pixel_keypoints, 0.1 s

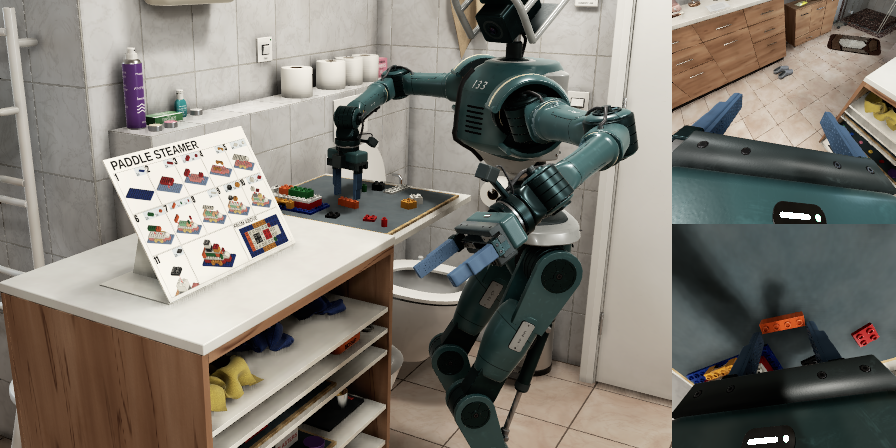R 31 -87 2206, 0 95 31, 73 21 -65, 61. L 148 69 1138, -79 57 -22, -29 -3 96, 110. Base. Camera 1506, 0 -95 -30

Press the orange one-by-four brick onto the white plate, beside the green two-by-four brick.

R511390503 L664499500 B500500500
